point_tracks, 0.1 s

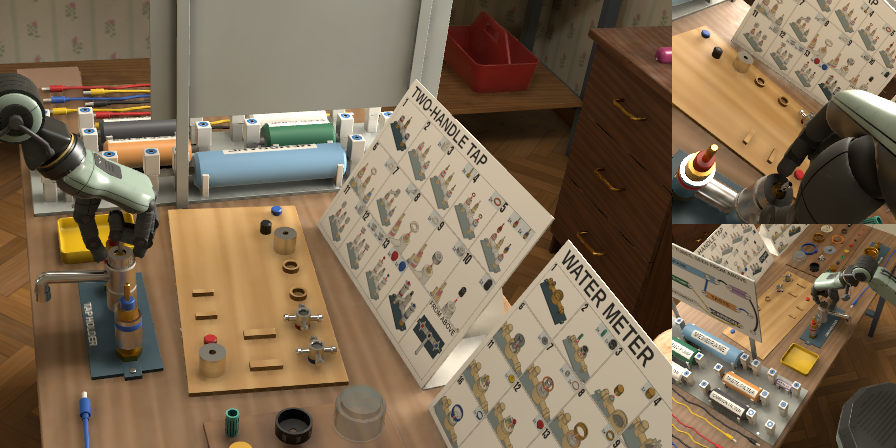R -297 33 1349, -9 83 54, 96 -7 27, 19, tips 18 29 148, 21 82 150, 8 52 82, -13 49 73. Base. Camera 929, 9 -83 -55
0: (117.0, 172.0, 1.283)
1: (105.0, 248.3, 1.343)
2: (133.7, 246.1, 1.354)
3: (0.018, 0.029, 0.148)
4: (0.021, 0.082, 0.150)
5: (0.008, 0.052, 0.082)
6: (-0.013, 0.049, 0.073)
base: (0.000, 0.000, 0.000)

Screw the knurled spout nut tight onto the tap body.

0: (116.4, 172.5, 1.282)
1: (105.8, 250.4, 1.340)
2: (133.1, 243.9, 1.358)
3: (0.019, 0.029, 0.148)
4: (0.020, 0.083, 0.150)
5: (0.007, 0.052, 0.089)
6: (-0.013, 0.049, 0.079)
